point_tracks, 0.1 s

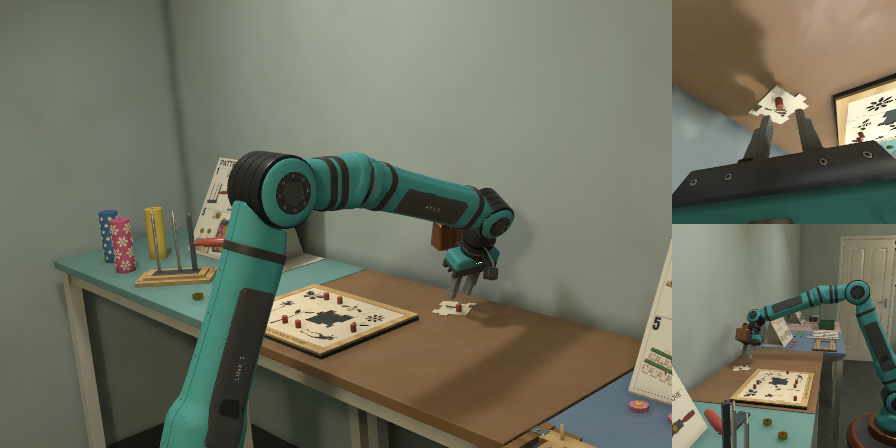R 274 148 1920, -17 76 63, -87 18 -46, 32. Camera 1466, -7 -97 -24
0: (473.5, 249.7, 1.845)
1: (468.3, 287.3, 1.932)
2: (449.2, 292.4, 1.908)

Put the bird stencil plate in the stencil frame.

0: (476.6, 251.0, 1.842)
1: (471.6, 288.5, 1.930)
2: (452.3, 293.5, 1.906)
